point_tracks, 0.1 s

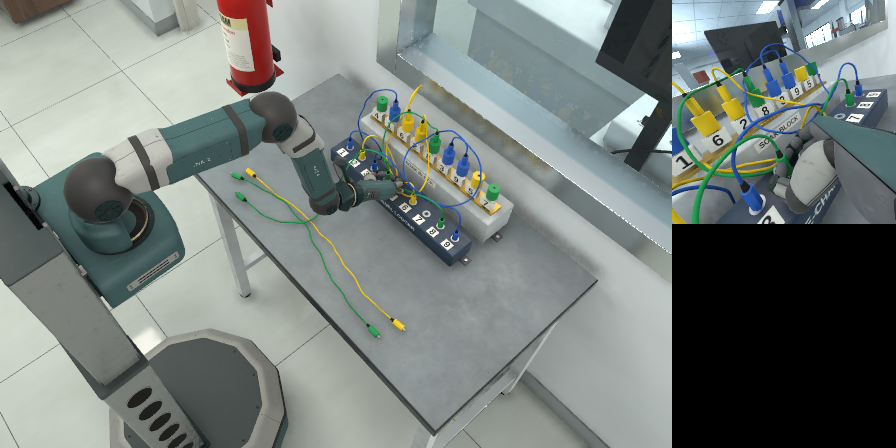R 140 -131 1624, 28 -44 85, 95 27 -17, 1, tips 21 36 105, 18 59 109, 7 45 63. Base. Camera 2125, -1 -57 -82
0: (377.1, 191.8, 1.521)
1: (383.5, 173.2, 1.626)
2: (390.8, 175.2, 1.622)
3: (0.021, 0.036, 0.105)
4: (0.018, 0.059, 0.109)
5: (0.007, 0.045, 0.063)
base: (0.000, 0.000, 0.000)

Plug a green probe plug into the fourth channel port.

0: (376.9, 191.9, 1.521)
1: (383.3, 173.1, 1.624)
2: (390.5, 175.1, 1.621)
3: (0.018, 0.035, 0.105)
4: (0.018, 0.060, 0.106)
5: (0.007, 0.044, 0.070)
